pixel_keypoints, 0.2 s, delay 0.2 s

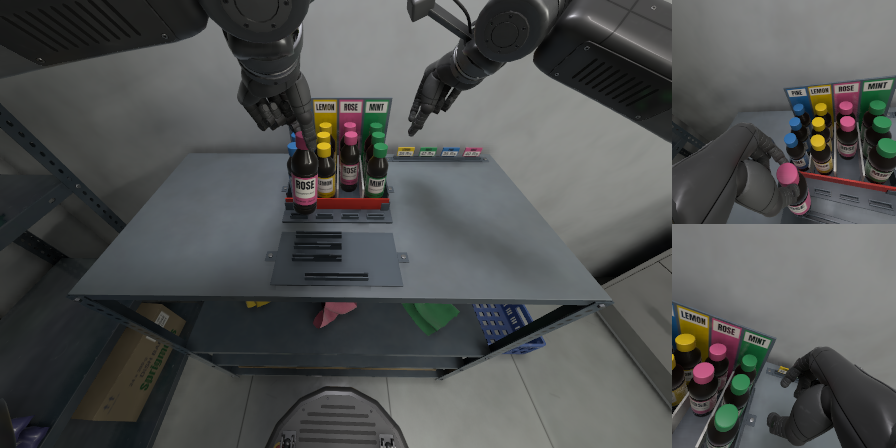R 154 -204 447, -23 54 81, 19 -79 58, 22, tips 15 21 124, 15 73 125, 6 44 74, -10 40 66, -21 39 59. L -51 -138 353, 24 53 81, 54 62 -57, 13, tips 15 -28 124, 15 -65 126, 6 -45 63, -10 -43 56, -22 -42 51. Base. Head 2 40. Camera 1291, 0 -67 -74

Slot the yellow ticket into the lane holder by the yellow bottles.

R608292797576370748575357729t500500500i500499500m500500500r500500500l500500500 L492232599519352593511347569t501482495i503518494m500500500r500501500l500500500
